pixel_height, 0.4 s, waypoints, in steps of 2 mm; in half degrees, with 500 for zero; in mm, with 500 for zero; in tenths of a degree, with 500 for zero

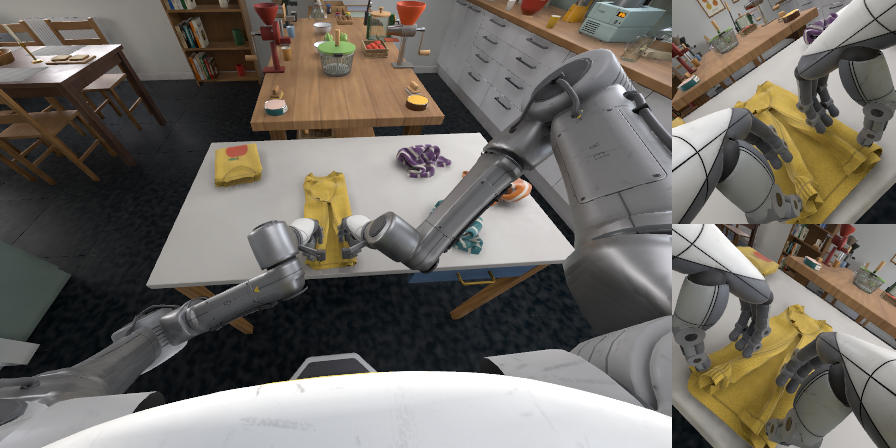R 33 558 339, -14 99 -1, -29 -3 96, 40, tips 14 23 134, 25 79 135, 6 79 136, -11 79 132. L -60 558 332, 14 99 1, -14 3 -99, 40, tips 14 -23 134, 25 -78 135, 7 -79 135, -11 -79 131. Base. Camera 1412, 0 80 60, 100 0 0

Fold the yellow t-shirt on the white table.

R346250413500501502501t500499500i500500500m500500500r500500500 L315252413500499498500t500499500i500500500m500500500r500500500 B500500500
